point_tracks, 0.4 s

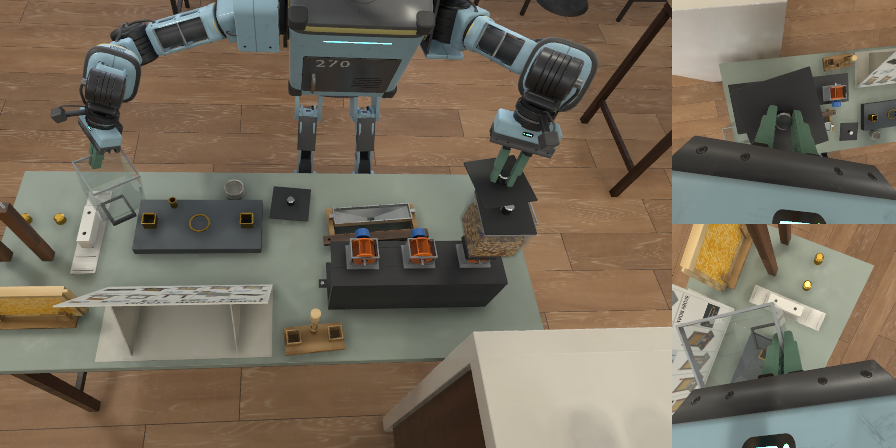R -573 -148 1150, -42 67 62, -62 -71 34, 3. L 320 -90 924, -17 75 64, -96 -28 7, 21. Base. Camera 1210, 8 -50 -86
0: (100.1, 120.8, 1.076)
1: (96.4, 164.1, 1.146)
2: (92.2, 157.8, 1.154)
10: (529.4, 120.6, 0.847)
11: (491.8, 173.0, 0.926)
12: (512.8, 178.9, 0.923)
base: (0.000, 0.000, 0.000)

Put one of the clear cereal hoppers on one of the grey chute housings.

0: (130.1, 128.9, 1.051)
1: (126.6, 174.3, 1.119)
2: (121.3, 169.2, 1.125)
10: (529.6, 120.4, 0.847)
11: (497.4, 174.2, 0.925)
12: (507.6, 177.1, 0.923)
